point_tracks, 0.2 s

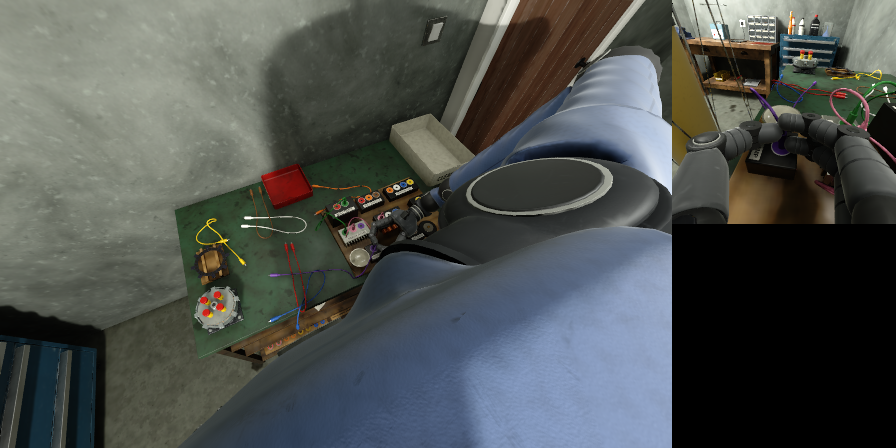R 139 77 942, -80 60 -1, -54 -71 45, 0, tips 0 -14 160, 15 2 159, -15 12 161. Base. Head -39 58. Camera 1742, 0 -53 -85
0: (399.1, 224.1, 0.944)
1: (374.7, 246.0, 0.938)
2: (371.4, 241.9, 0.947)
3: (0.000, -0.014, 0.160)
4: (0.015, 0.002, 0.159)
5: (-0.015, 0.012, 0.161)
base: (0.000, 0.000, 0.000)
head: (-0.688, 1.012)

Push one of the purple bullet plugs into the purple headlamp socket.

0: (398.8, 224.4, 0.945)
1: (374.4, 246.2, 0.940)
2: (371.1, 242.1, 0.949)
3: (0.000, -0.016, 0.158)
4: (0.015, 0.014, 0.159)
5: (-0.015, 0.015, 0.159)
head: (-0.686, 1.012)
